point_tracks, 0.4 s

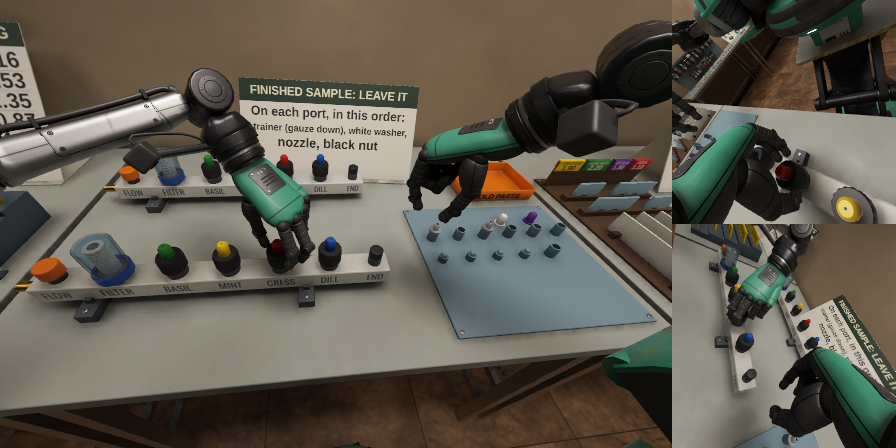R 137 -23 372, -5 72 69, -80 -44 40, 13, tips 15 27 124, 15 66 125, 6 44 74, -10 40 66, -22 39 60. L -90 40 408, -4 72 69, -83 -42 38, 45, tips 15 -17 124, 24 -76 125, 6 -76 125, -10 -40 66, -22 -39 59. Base. Head -19 36. Camera 409, 5 -72 -69
0: (463.8, 124.2, 0.289)
1: (442.0, 211.8, 0.365)
2: (420.1, 202.2, 0.378)
3: (0.015, 0.027, 0.124)
4: (0.015, 0.066, 0.125)
5: (0.006, 0.044, 0.074)
6: (-0.010, 0.040, 0.066)
7: (-0.022, 0.039, 0.060)
10: (267.1, 185.8, 0.325)
11: (262.8, 239.5, 0.421)
12: (293.4, 258.2, 0.396)
13: (0.015, -0.017, 0.124)
14: (0.024, -0.076, 0.125)
15: (0.006, -0.076, 0.125)
16: (-0.010, -0.040, 0.066)
17: (-0.022, -0.039, 0.059)
base: (0.000, 0.000, 0.000)
head: (-0.330, 0.620)

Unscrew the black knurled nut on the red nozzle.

0: (463.9, 124.5, 0.289)
1: (442.0, 212.0, 0.365)
2: (420.2, 202.5, 0.378)
7: (-0.021, 0.039, 0.060)
10: (268.6, 186.8, 0.327)
11: (278.3, 234.1, 0.433)
12: (277.4, 265.4, 0.387)
15: (0.007, -0.076, 0.125)
16: (-0.010, -0.040, 0.065)
17: (-0.021, -0.039, 0.059)
